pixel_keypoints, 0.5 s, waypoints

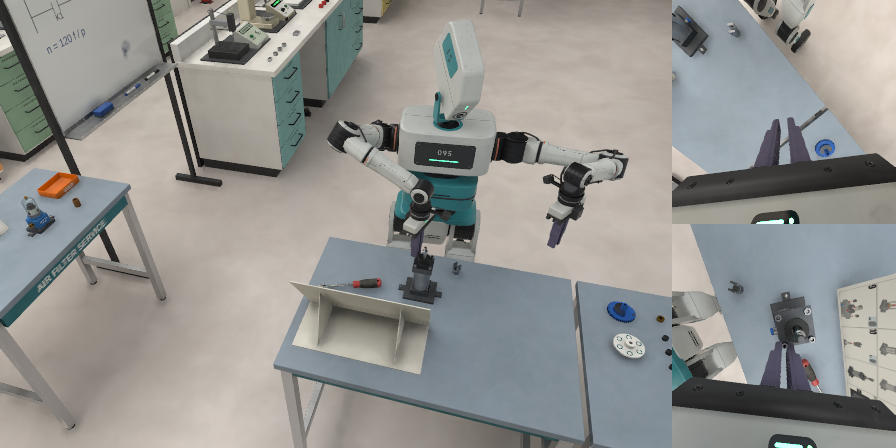R 274 96 1687, 3 76 65, -61 53 -59, 9. L 697 57 1573, 3 76 65, 77 -43 47, 14. Base. Camera 1348, -3 -76 -65

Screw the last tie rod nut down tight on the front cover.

R584500502583540495578539508 L726482500 B500500500
